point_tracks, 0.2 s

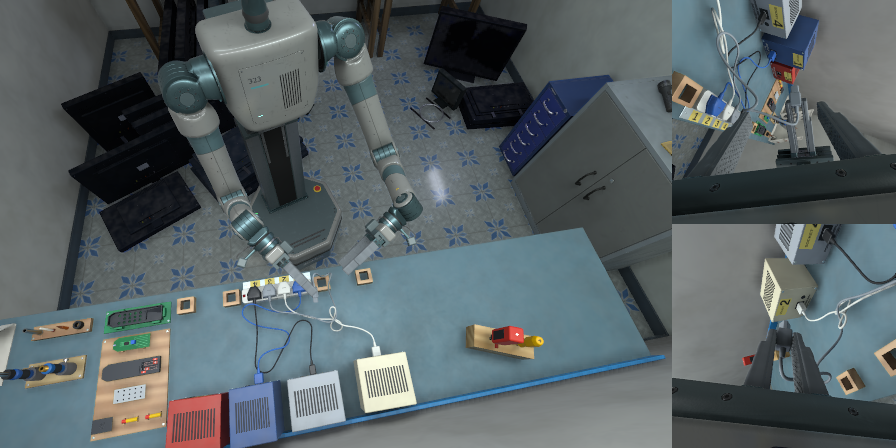R -72 190 924, 67 72 16, -20 -2 98, 21. L 29 125 952, -73 69 -2, 11 9 -99, 90. Base. Camera 1150, 3 -42 -91
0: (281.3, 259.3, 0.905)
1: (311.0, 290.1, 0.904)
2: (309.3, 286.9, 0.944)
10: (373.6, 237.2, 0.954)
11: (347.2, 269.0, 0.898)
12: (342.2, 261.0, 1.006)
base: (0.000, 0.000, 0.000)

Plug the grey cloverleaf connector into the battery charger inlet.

0: (286.6, 258.5, 0.844)
1: (316.1, 291.6, 0.859)
2: (313.8, 290.4, 0.878)
10: (388.1, 223.2, 0.946)
11: (362.2, 254.2, 0.890)
12: (355.5, 247.7, 0.998)
